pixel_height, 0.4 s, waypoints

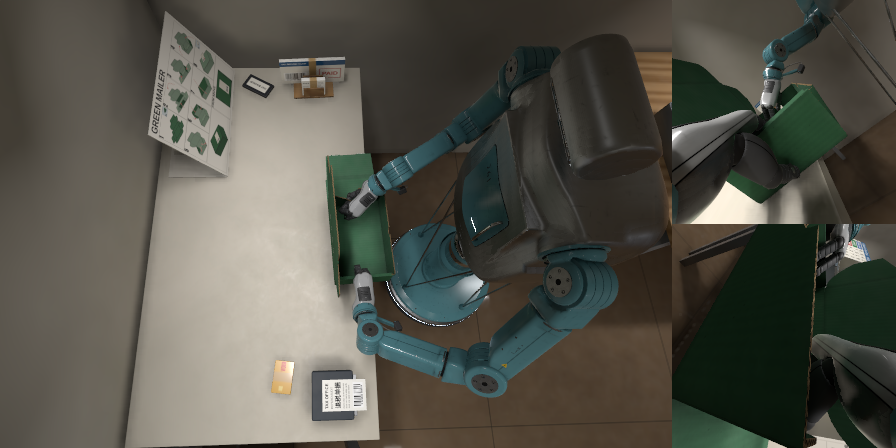R 55 1192 461, -56 78 29, -48 -2 -88, 0, tips 13 35 106, 22 48 106, 6 48 64. L 109 1193 227, -4 92 39, 11 40 -91, 12, tips 15 -32 125, 21 -58 124, 4 -59 123. Base. Camera 1218, 3 95 32, 100 -3 0

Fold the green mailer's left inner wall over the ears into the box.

R342205016500500499500t505509496i498496498m500498500 L360279012506501501488t500489497i500501499m500498501 B501500500
